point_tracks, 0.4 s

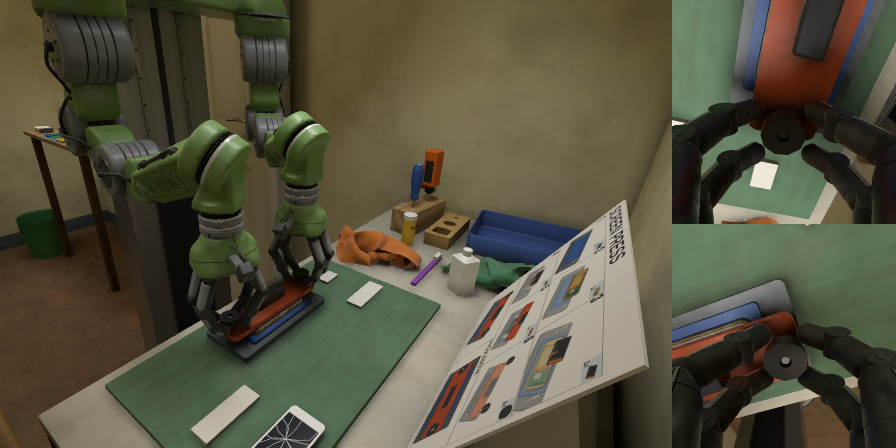R -165 146 559, -4 91 40, -80 21 -56, 18, tips 18 -16 147, 18 17 147, -18 18 147, -18 -16 147. L -67 94 688, -4 91 41, -93 -19 33, 28, tips 19 22 146, 18 -22 146, -18 -22 147, -18 22 146. Base. Camera 430, 4 -92 -40
0: (223.3, 248.0, 0.510)
1: (241.0, 311.6, 0.569)
2: (217.7, 320.1, 0.548)
3: (0.018, -0.016, 0.147)
4: (0.018, 0.017, 0.147)
5: (-0.018, 0.018, 0.147)
6: (-0.018, -0.016, 0.147)
10: (300.6, 214.2, 0.639)
11: (289.4, 268.7, 0.696)
12: (311.5, 274.5, 0.680)
13: (0.019, 0.022, 0.146)
14: (0.018, -0.022, 0.146)
15: (-0.018, -0.022, 0.147)
16: (-0.018, 0.022, 0.146)
base: (0.000, 0.000, 0.000)

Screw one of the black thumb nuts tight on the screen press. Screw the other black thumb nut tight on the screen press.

0: (222.8, 248.2, 0.510)
1: (235.3, 313.6, 0.564)
2: (223.1, 318.4, 0.552)
3: (0.018, 0.001, 0.141)
4: (0.018, -0.006, 0.138)
5: (-0.018, -0.005, 0.138)
6: (-0.018, 0.005, 0.138)
10: (300.4, 214.2, 0.639)
11: (290.5, 272.3, 0.684)
12: (309.8, 271.1, 0.690)
13: (0.019, 0.019, 0.146)
14: (0.018, -0.018, 0.145)
15: (-0.018, -0.018, 0.146)
16: (-0.018, 0.017, 0.145)
